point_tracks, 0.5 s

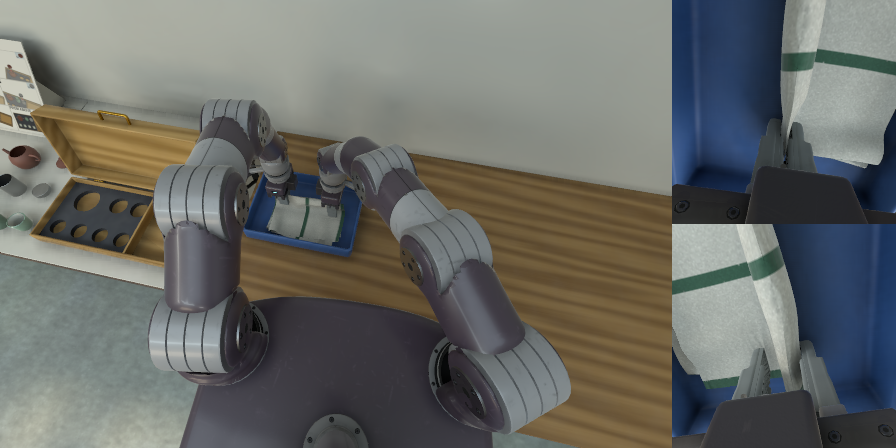R -6 -48 972, 0 47 88, 21 -86 46, 31. L -153 -77 985, 0 46 89, -20 87 -45, 8. Base. Head 8 62. Camera 878, 0 -47 -88
0: (332.5, 183.3, 0.866)
1: (331.1, 214.0, 0.960)
2: (334.7, 199.6, 0.983)
10: (277.7, 173.9, 0.879)
11: (282.8, 201.4, 0.979)
12: (285.3, 193.8, 0.991)
base: (0.000, 0.000, 0.000)
head: (0.141, 1.082)

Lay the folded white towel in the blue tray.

0: (333.7, 179.0, 0.873)
1: (331.9, 211.0, 0.965)
2: (336.1, 194.3, 0.993)
10: (279.3, 169.4, 0.886)
11: (282.8, 201.6, 0.979)
12: (288.2, 185.1, 1.006)
